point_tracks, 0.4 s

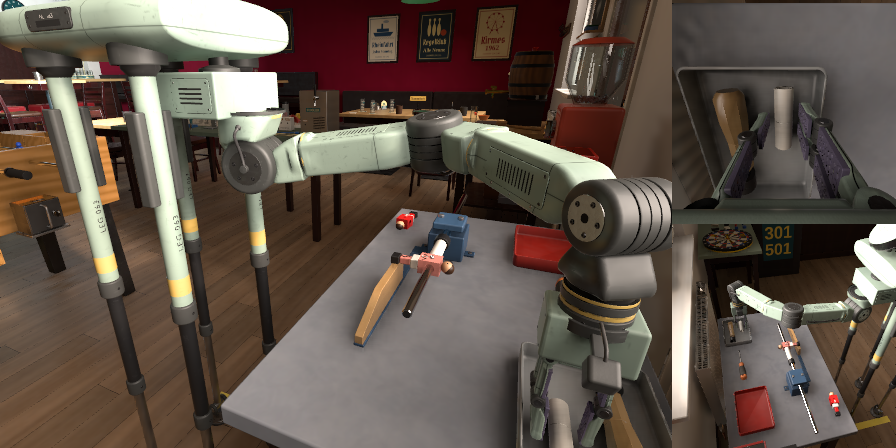R 256 222 426, 1 93 37, -91 -15 40, 36. Base. Camera 1177, -1 -93 -36
0: (586.7, 331.4, 0.383)
1: (590.8, 428.0, 0.415)
2: (534.3, 410.5, 0.438)
base: (0.000, 0.000, 0.000)

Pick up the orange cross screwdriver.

0: (594.3, 282.0, 0.400)
1: (602.0, 372.3, 0.442)
2: (537.8, 369.8, 0.447)
